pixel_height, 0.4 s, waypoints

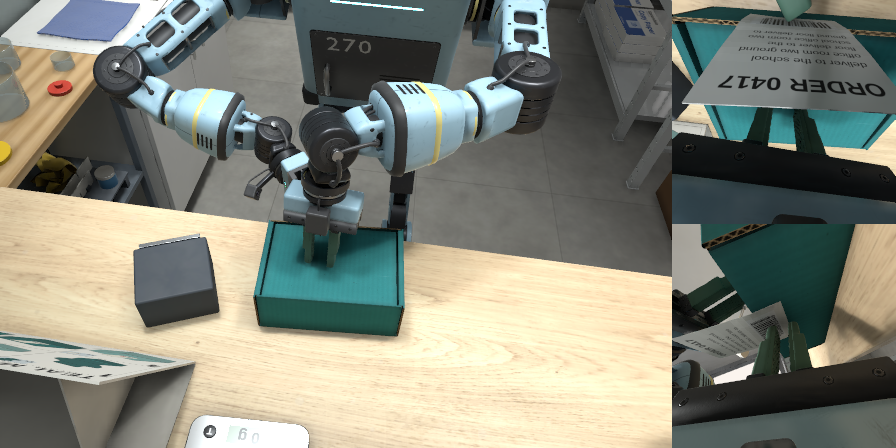R -2 695 599, 49 16 -85, 1 98 19, 12. L -8 664 503, -5 98 -21, 97 0 -24, 25. Base. Camera 765, 2 76 65, 100 -3 0

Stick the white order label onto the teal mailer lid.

R324222070500500500501 L320238099501500500499
